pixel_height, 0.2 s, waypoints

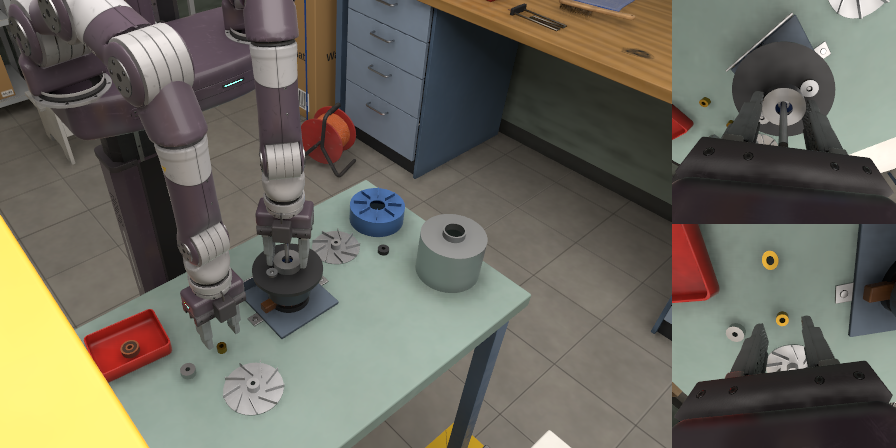R -193 836 658, 0 100 0, 77 0 64, 44. L -78 767 778, 0 100 0, 100 0 -10, 51. Base. Camera 886, 1 66 75, 100 -2 0

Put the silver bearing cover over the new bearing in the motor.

R219334041500501500492 L287258116500500500490 B500500500
